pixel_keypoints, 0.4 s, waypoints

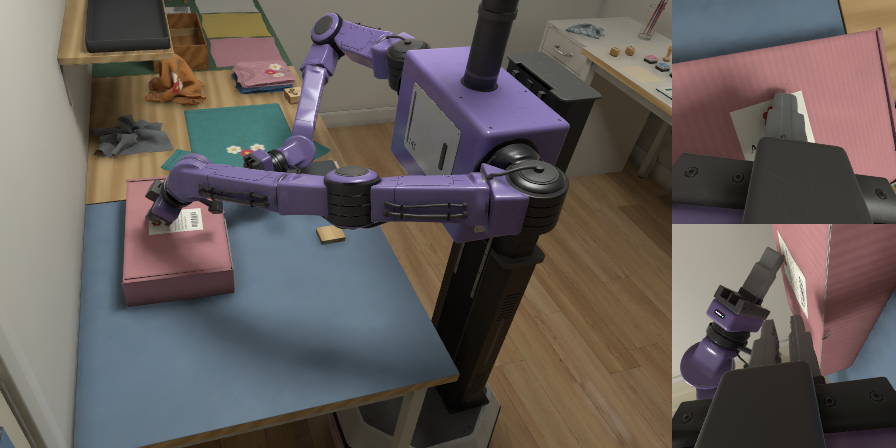R -251 -72 1278, -77 49 -39, 12 72 68, 14. L -398 -19 1232, -59 34 73, 21 -81 55, 0. Base. Camera 896, 7 -76 -64

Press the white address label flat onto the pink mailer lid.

R434413503389438500393459504 L338455501320480501317491501 B500500500
